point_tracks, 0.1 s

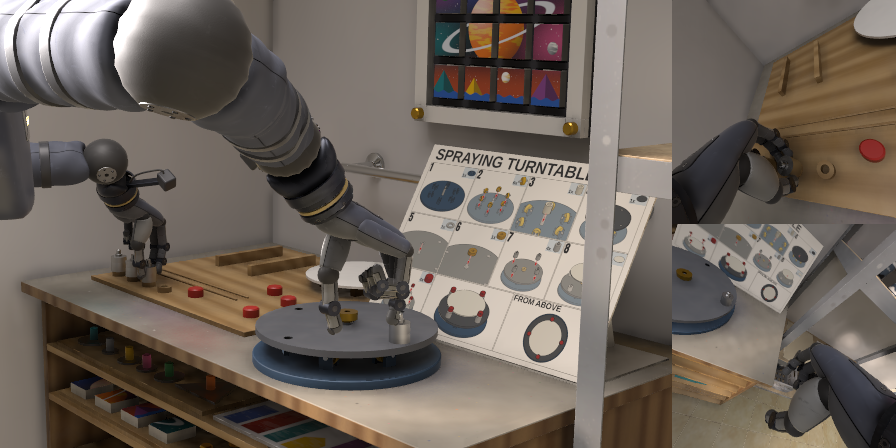R 30 98 1151, -1 98 18, 87 -8 48, 36, tips 15 12 124, 15 81 125, 6 44 74, -10 40 66, -21 39 59. L -321 75 1863, -1 98 19, -34 17 -92, 23, tips 15 -26 125, 24 -65 125, 6 -64 126, -10 -40 66, -21 -39 60. Base. Camera 461, 1 -98 -18
0: (365.6, 204.1, 1.129)
1: (340.8, 319.3, 1.138)
2: (386.2, 312.9, 1.165)
3: (0.015, 0.012, 0.124)
4: (0.015, 0.081, 0.125)
5: (0.006, 0.044, 0.074)
6: (-0.010, 0.040, 0.066)
7: (-0.021, 0.039, 0.059)
10: (145.9, 197.7, 1.841)
11: (140.9, 269.6, 1.843)
12: (153.5, 264.4, 1.883)
13: (0.015, -0.026, 0.125)
14: (0.024, -0.065, 0.125)
15: (0.006, -0.064, 0.126)
16: (-0.010, -0.040, 0.066)
17: (-0.021, -0.039, 0.060)
base: (0.000, 0.000, 0.000)

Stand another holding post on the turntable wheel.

0: (365.8, 204.2, 1.129)
1: (340.8, 319.4, 1.138)
2: (386.4, 313.0, 1.165)
3: (0.014, 0.012, 0.124)
4: (0.015, 0.082, 0.125)
7: (-0.021, 0.039, 0.060)
10: (145.8, 197.3, 1.840)
11: (143.2, 268.3, 1.849)
12: (151.2, 264.9, 1.875)
13: (0.016, -0.035, 0.123)
14: (0.023, -0.061, 0.125)
15: (0.006, -0.062, 0.125)
16: (-0.010, -0.040, 0.063)
17: (-0.021, -0.039, 0.057)
